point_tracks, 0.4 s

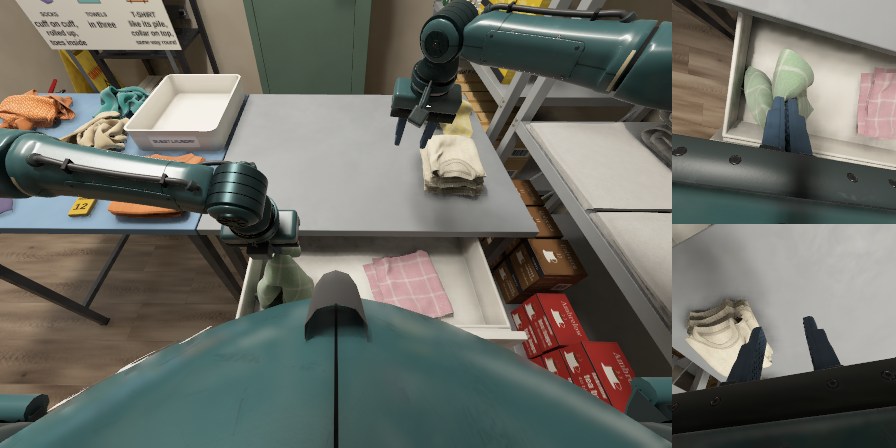R 156 -175 567, -1 43 90, -99 -15 6, 41. L -115 43 515, 0 37 93, 100 0 0, 2. Base. Head 0 53. Camera 1346, 0 -61 -79
0: (428.0, 88.0, 0.459)
1: (424.8, 140.7, 0.565)
2: (395.1, 136.9, 0.569)
10: (257.3, 222.3, 0.404)
11: (280.0, 245.9, 0.515)
12: (268.4, 245.9, 0.515)
base: (0.000, 0.000, 0.000)
head: (0.000, 0.919)

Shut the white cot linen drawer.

0: (424.7, 100.5, 0.446)
1: (421.4, 153.0, 0.551)
2: (392.7, 146.8, 0.558)
10: (254.1, 211.6, 0.385)
11: (277.9, 238.5, 0.496)
12: (266.9, 238.5, 0.496)
